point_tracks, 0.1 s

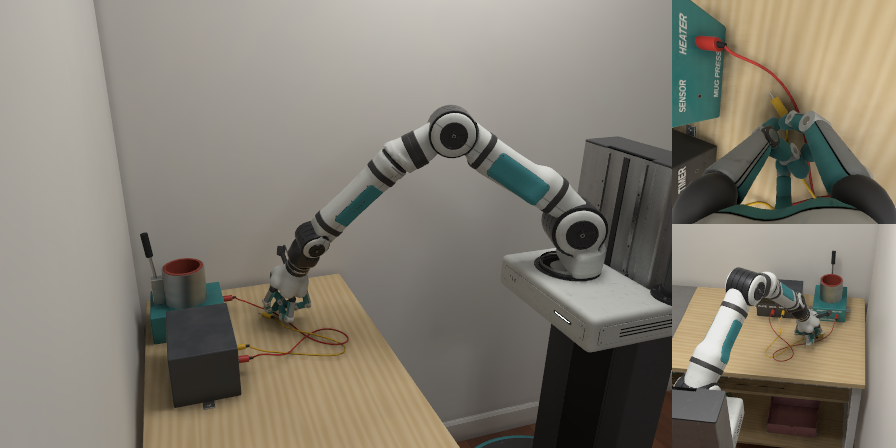R -160 221 1461, -41 73 54, 77 60 -23, 39, tips 0 28 100, 3 -1 143, 16 22 108, -16 21 108, -10 -5 147. Base. Camera 773, -1 -93 -37
0: (290.8, 276.2, 1.396)
1: (265.7, 300.4, 1.468)
2: (282.2, 314.6, 1.454)
3: (0.000, 0.028, 0.100)
4: (0.003, -0.001, 0.143)
5: (0.016, 0.022, 0.108)
6: (-0.016, 0.021, 0.108)
7: (-0.010, -0.005, 0.147)
base: (0.000, 0.000, 0.000)

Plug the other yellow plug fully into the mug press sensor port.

0: (290.8, 272.8, 1.393)
1: (265.7, 297.3, 1.465)
2: (282.3, 311.4, 1.452)
4: (0.006, -0.002, 0.145)
5: (0.016, 0.022, 0.109)
6: (-0.016, 0.022, 0.109)
7: (-0.006, -0.002, 0.146)
